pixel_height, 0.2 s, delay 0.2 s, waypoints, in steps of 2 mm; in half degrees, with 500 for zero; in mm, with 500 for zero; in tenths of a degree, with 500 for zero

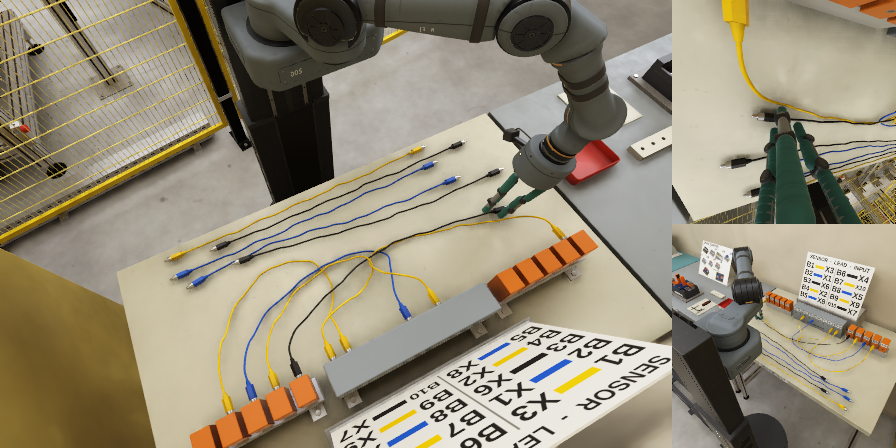R 354 793 439, -25 97 -7, -25 -13 -96, 30. Base. Camera 1683, -3 89 45, 100 4 0

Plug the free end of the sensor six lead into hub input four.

R494208439500500499500 B500499500
